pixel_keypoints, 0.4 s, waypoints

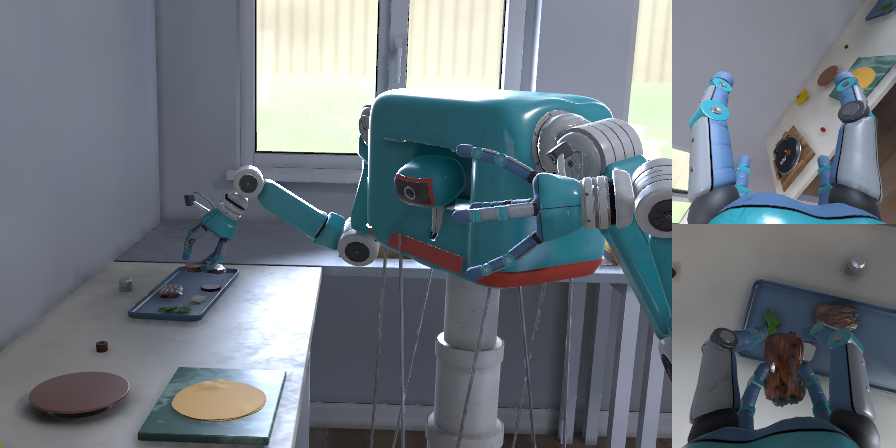R -319 78 1768, -57 82 11, 49 23 84, 52, tips 0 -33 123, 33 0 123, 0 32 123, -33 0 123. L 160 -14 919, -95 7 30, 29 -8 95, 126, tips 0 73 123, 73 0 123, 0 -73 123, -73 0 123. Base. Camera 569, 2 -98 -21

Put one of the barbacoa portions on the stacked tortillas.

R396498451360564444372571442t500500500i500500500m500486496r515500495 L737469500 B500500500
